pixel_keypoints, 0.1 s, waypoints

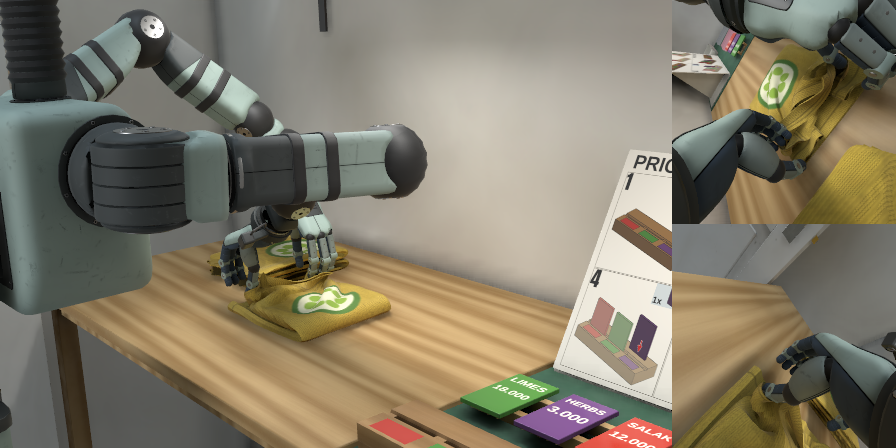R -152 95 1443, -7 93 36, -70 -30 65, 32, tips 13 17 105, 17 62 105, 4 62 105, -11 62 102. L -49 71 1518, -3 93 37, -53 -33 78, 32, tips 13 -17 104, 18 -62 105, 3 -61 105, -10 -62 102. Base. Camera 465, -5 -97 -23

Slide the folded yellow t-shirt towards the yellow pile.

R412484494415598499393574500t500500500i500501499m500500500r500499500 L476465494461548501479572501t500500500i500499500m500499501r500501500 B500500501
